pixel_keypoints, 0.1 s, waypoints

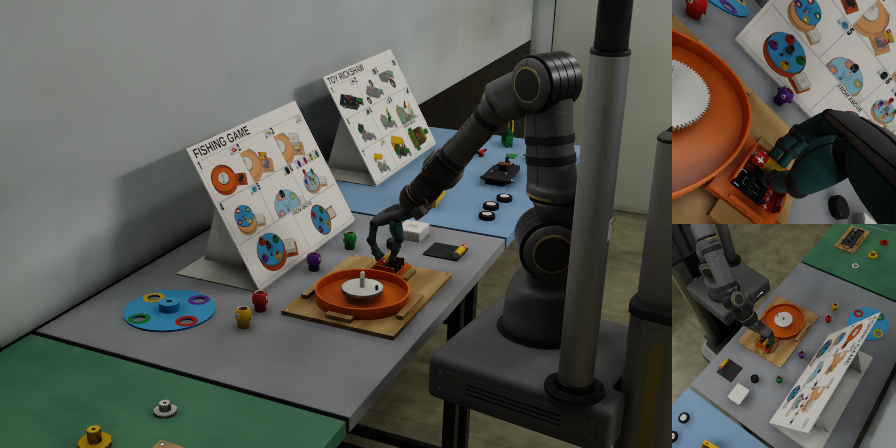R 97 61 1815, -1 94 34, -88 -17 45, 12, tips 13 26 105, 20 51 106, 6 51 105. Base. Camera 761, 0 -93 -36

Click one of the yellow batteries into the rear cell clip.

R550458500557547499540542501t500498500i500501500m500502500 B500500500
